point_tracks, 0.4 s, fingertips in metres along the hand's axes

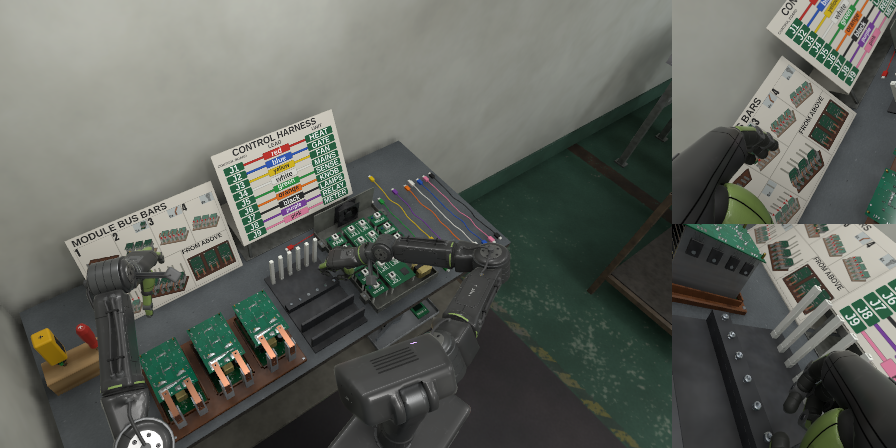R -9 164 1522, -23 58 78, -96 -28 -8, 8, tips 18 30 106, 18 64 108, 6 43 74, -10 40 66, -21 39 60. L -405 138 1096, -4 63 77, 8 77 -63, 96, tips 15 22 118, 21 -115 119, 4 -115 120, -13 -116 116, -28 -113 96. Base. Camera 1339, 5 -63 -78
0: (341.2, 255.3, 1.429)
1: (336.4, 277.1, 1.523)
2: (327.6, 274.7, 1.521)
3 thumb: (0.018, 0.030, 0.106)
4 index: (0.018, 0.064, 0.108)
5 middle: (0.006, 0.043, 0.074)
6 ring: (-0.010, 0.040, 0.066)
7 little: (-0.021, 0.039, 0.060)
10: (139.4, 253.6, 1.004)
11: (149.7, 307.8, 1.060)
12: (157.4, 263.5, 1.133)
13 thumb: (0.015, 0.022, 0.118)
14 index: (0.021, -0.115, 0.119)
15 middle: (0.004, -0.115, 0.120)
16 ring: (-0.013, -0.116, 0.116)
17 little: (-0.028, -0.113, 0.096)
base: (0.000, 0.000, 0.000)

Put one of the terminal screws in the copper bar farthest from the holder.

0: (340.9, 257.3, 1.440)
1: (336.2, 278.9, 1.534)
2: (327.3, 276.3, 1.532)
3 thumb: (0.018, 0.029, 0.107)
5 middle: (0.006, 0.043, 0.075)
6 ring: (-0.010, 0.040, 0.067)
10: (139.6, 253.5, 1.003)
11: (149.8, 307.7, 1.060)
12: (157.6, 263.3, 1.133)
15 middle: (0.004, -0.115, 0.121)
